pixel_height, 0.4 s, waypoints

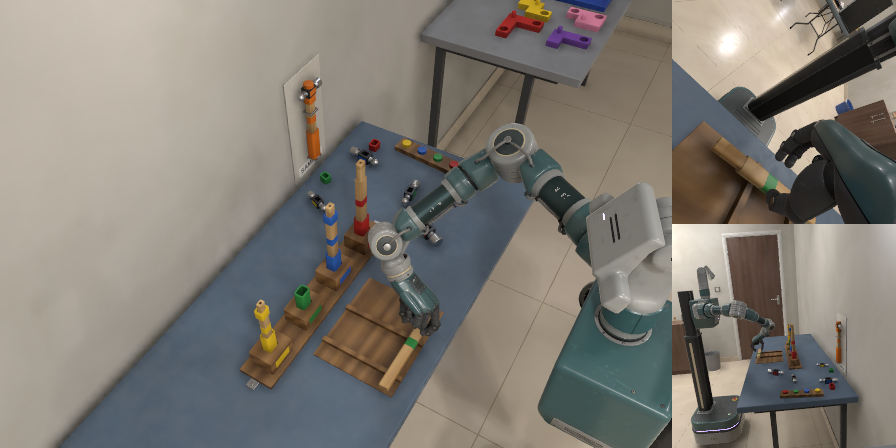R 130 1226 790, -14 97 -20, 84 1 -54, 34, tips 15 22 124, 23 72 126, 6 71 126, -10 40 66, -22 39 60. Base. Camera 1304, -3 74 67, 100 4 0

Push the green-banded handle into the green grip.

R415331042500499500497t500502500i500497499m500497499r500500499l501500500 B501501500
